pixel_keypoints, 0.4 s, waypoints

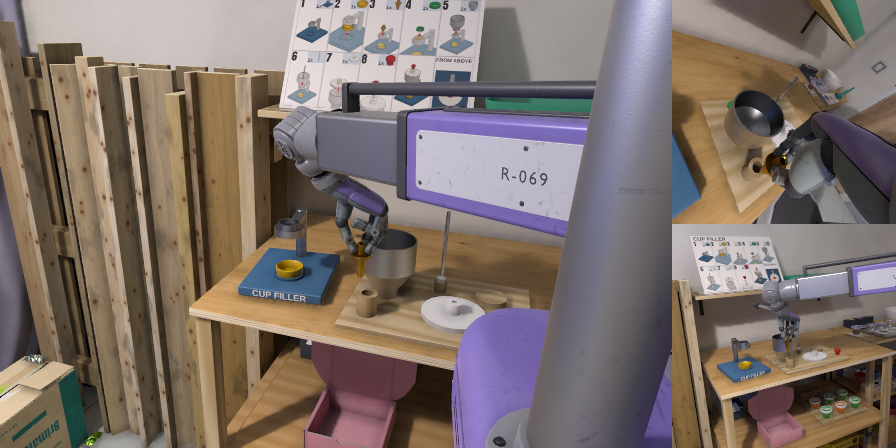R 44 37 889, -3 94 35, 97 -5 22, 10, tips 16 35 122, 24 60 122, 6 60 123, -8 29 67, -17 30 60. Camera 1300, 3 -93 -36

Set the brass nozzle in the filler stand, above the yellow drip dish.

R511411502504511500513508504t500506498i499498499m501497498r500500499l501500500
